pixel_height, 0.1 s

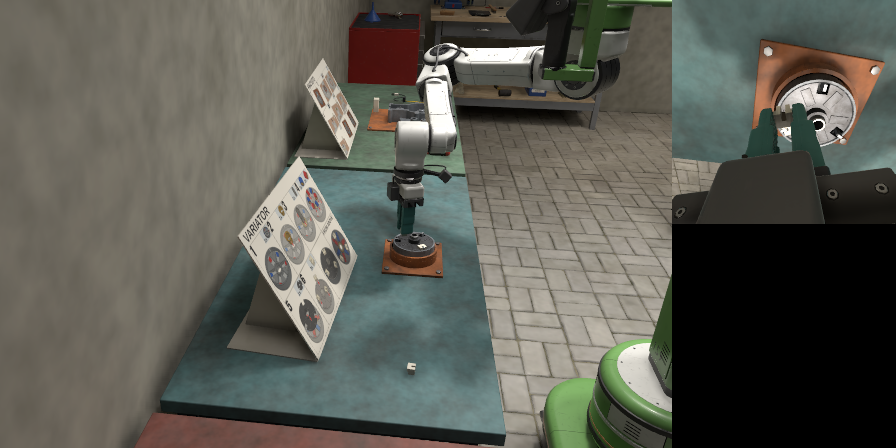R 173 683 1323, 0 100 -1, -23 1 97, 17. Base. Camera 799, 0 46 89, 100 -1 0

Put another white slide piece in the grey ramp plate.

R398224100501529500483 B500500500
